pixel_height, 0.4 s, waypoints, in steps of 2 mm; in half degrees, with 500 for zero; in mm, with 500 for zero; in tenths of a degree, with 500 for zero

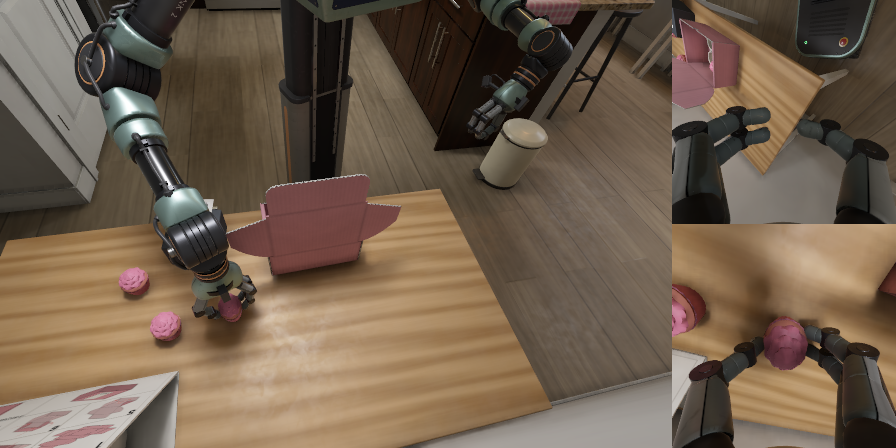R -181 674 264, 2 100 -7, 84 2 55, 41, tips 0 -29 145, 12 29 147, -12 28 147. L 392 530 675, -48 82 -32, 68 58 46, 26, tips 0 22 129, 12 -21 130, -12 -21 130. Base. Camera 1506, 5 81 59, 100 -6 0

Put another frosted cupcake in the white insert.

R214294443502502510485t500509498i500493499m500493499 L474136488500500500501t500501500i500500500m500500500 B500500500
